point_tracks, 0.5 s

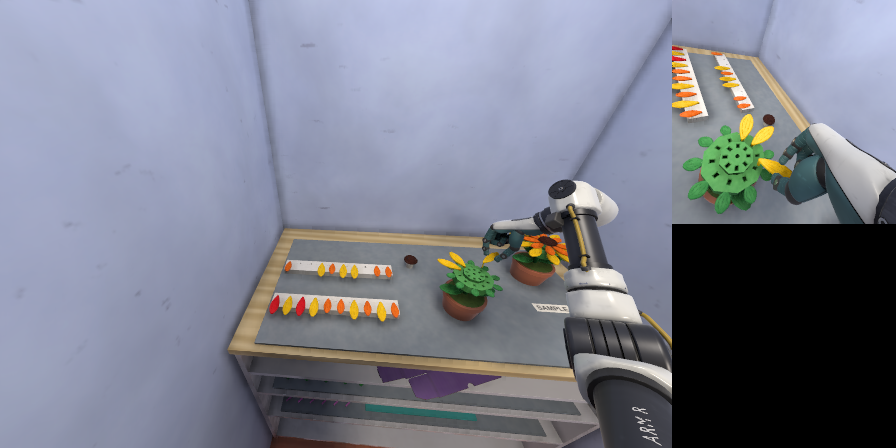R 453 88 646, -15 87 46, -53 -47 71, 6, tips 17 32 124, 15 62 125, 7 44 66, -10 42 59, -21 40 54. Base. Head -10 31. Camera 626, 0 -84 -55
0: (513.6, 216.7, 0.591)
1: (496.6, 256.1, 0.637)
2: (487.4, 251.1, 0.656)
3: (0.017, 0.032, 0.124)
4: (0.015, 0.062, 0.125)
5: (0.007, 0.044, 0.066)
6: (-0.010, 0.042, 0.059)
7: (-0.021, 0.040, 0.054)
base: (0.000, 0.000, 0.000)
head: (-0.172, 0.540)

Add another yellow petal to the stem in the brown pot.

0: (511.9, 220.8, 0.598)
1: (494.0, 258.9, 0.647)
2: (487.0, 254.9, 0.661)
3: (0.017, 0.036, 0.123)
4: (0.016, 0.057, 0.124)
5: (0.007, 0.044, 0.067)
6: (-0.010, 0.041, 0.059)
head: (-0.171, 0.540)
